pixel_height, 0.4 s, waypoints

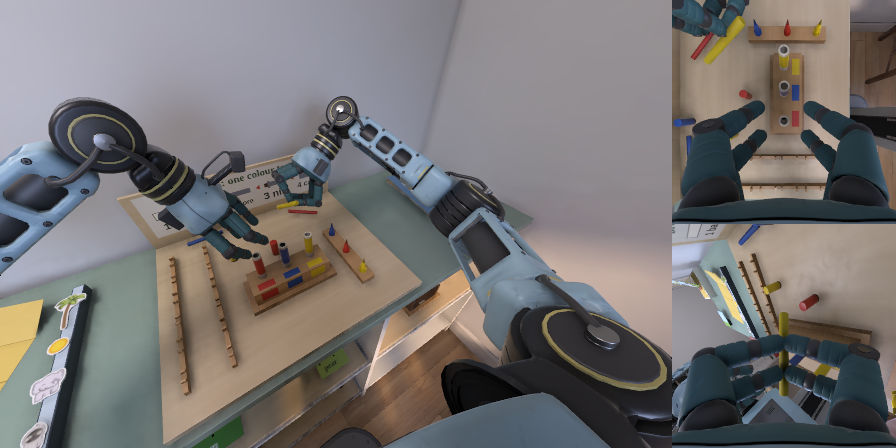R -109 311 415, -58 68 -45, 71 69 13, 0, tips 19 -6 108, 19 7 108, -19 8 109, -19 -9 109. L -153 285 288, 39 89 24, 52 0 -86, 39, tips 19 28 131, 19 -28 131, -19 -28 131, -19 28 131. Base. Camera 469, 0 67 75, 100 0 0

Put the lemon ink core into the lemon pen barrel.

R300205186434547464500t500500500i500499499m500498498r500502498 L248235184500500500499t500500500i500500500m500500500r500500500 B500500500
